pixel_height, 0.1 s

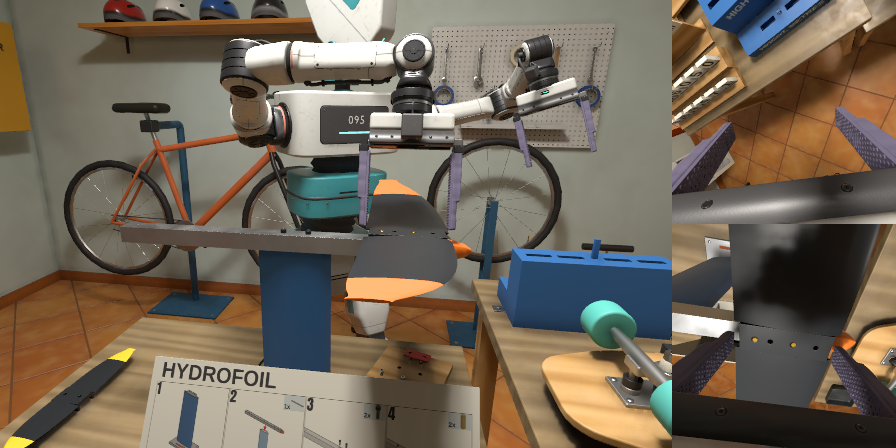R 113 170 625, -5 95 -30, 99 0 -15, 125. L 543 105 1001, 22 94 -27, -81 33 48, 128. Base. Camera 588, 0 27 96, 100 -1 0

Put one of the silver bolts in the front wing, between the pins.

R395201445500509493467 L559154483 B500500500
